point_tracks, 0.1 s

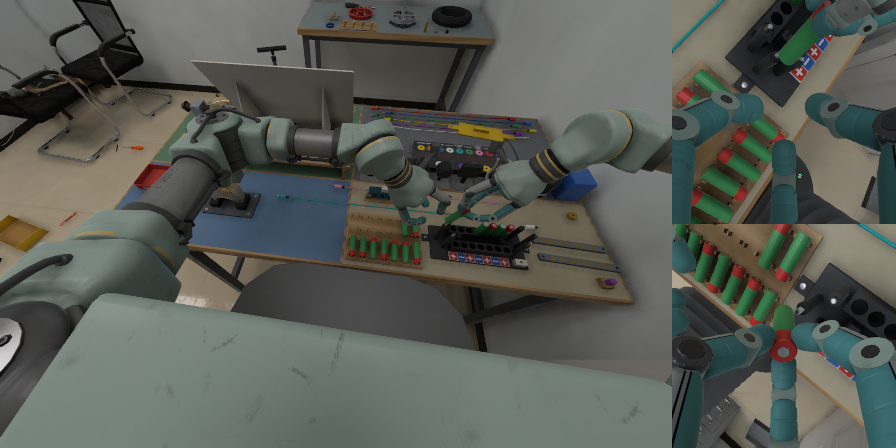R 321 -37 544, -44 43 79, 89 33 31, 13, tips 0 -15 146, 13 7 147, -12 7 146. L 222 -32 537, 65 41 64, 70 0 -71, 33, tips 0 25 147, 21 -12 146, -21 -12 146. Base. Camera 616, 0 -51 -86
0: (521.3, 179.2, 0.449)
1: (462.3, 205.5, 0.539)
2: (471.8, 210.3, 0.549)
3: (0.000, -0.015, 0.146)
4: (0.013, 0.007, 0.147)
5: (-0.012, 0.007, 0.146)
10: (405.0, 183.3, 0.460)
11: (438.9, 209.1, 0.518)
12: (417.0, 210.0, 0.556)
13: (0.000, 0.025, 0.147)
14: (0.021, -0.012, 0.146)
15: (-0.021, -0.012, 0.146)
base: (0.000, 0.000, 0.000)

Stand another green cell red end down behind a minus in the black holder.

0: (522.8, 174.8, 0.460)
1: (478.3, 206.7, 0.563)
2: (486.0, 208.3, 0.563)
3: (0.001, 0.000, 0.139)
4: (-0.007, -0.005, 0.135)
5: (0.005, -0.003, 0.136)
10: (409.3, 184.6, 0.471)
11: (434.4, 206.7, 0.548)
12: (412.8, 212.8, 0.573)
15: (-0.021, -0.012, 0.147)
